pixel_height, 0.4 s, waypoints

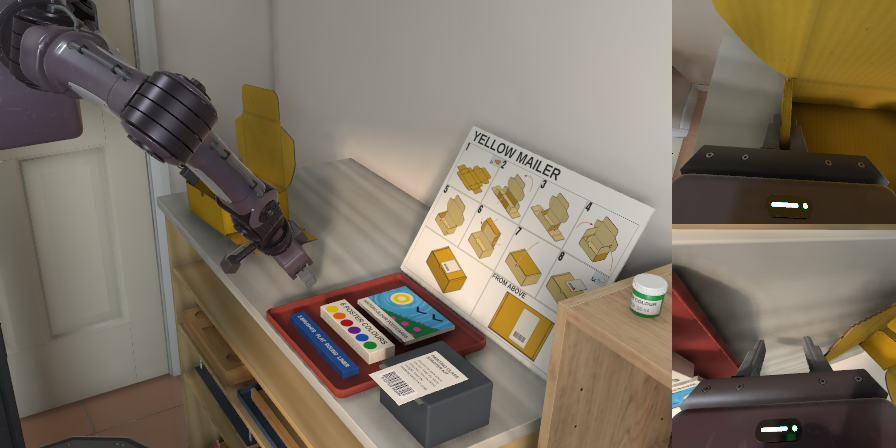R -65 717 1286, 30 79 54, -60 -29 75, 54. L -237 720 1652, 62 76 18, 47 -17 -87, 9. Base. Camera 748, 0 44 90, 100 0 0

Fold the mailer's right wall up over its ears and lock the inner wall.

R293264030500500500500 L229191027504500500498 B500500500
